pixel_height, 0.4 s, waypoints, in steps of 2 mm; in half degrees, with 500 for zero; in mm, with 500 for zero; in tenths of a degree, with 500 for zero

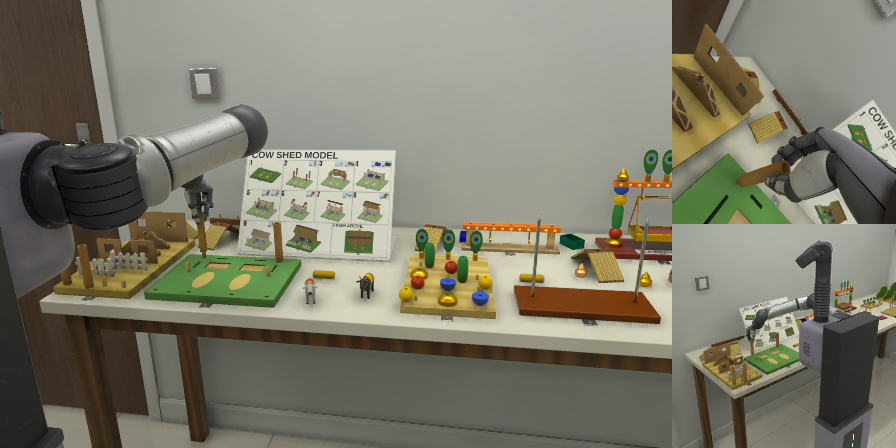R -343 394 1263, 0 100 -1, 19 1 98, 11, tips 12 27 104, 20 51 105, 5 51 105, -8 36 47. Base. Camera 1296, -1 32 95, 100 3 0

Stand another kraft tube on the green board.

R199225441500500500489t501517494i499492497m500491496r500500500 B500500500
